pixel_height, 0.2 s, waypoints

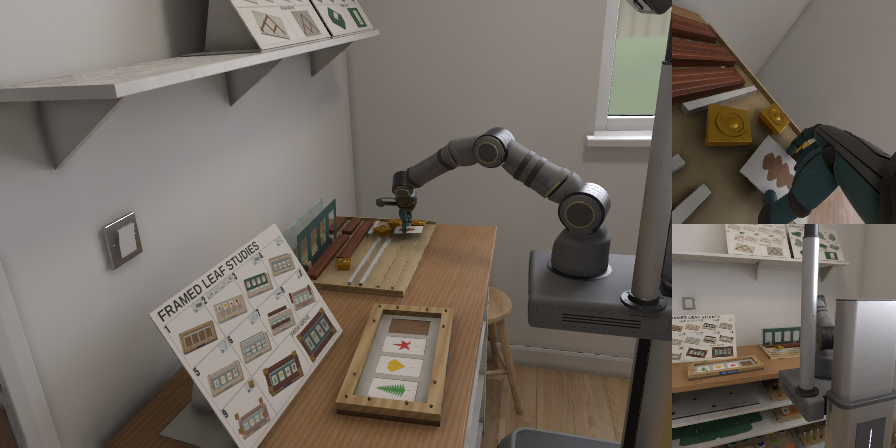R 181 675 1659, 0 100 -1, 27 1 96, 34, tips 13 7 94, 13 71 95, 5 37 55. Base. Camera 702, -3 36 93, 100 7 0

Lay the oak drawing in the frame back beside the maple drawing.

R405225048500500500485t500504500i500496500m500500500 B500500500
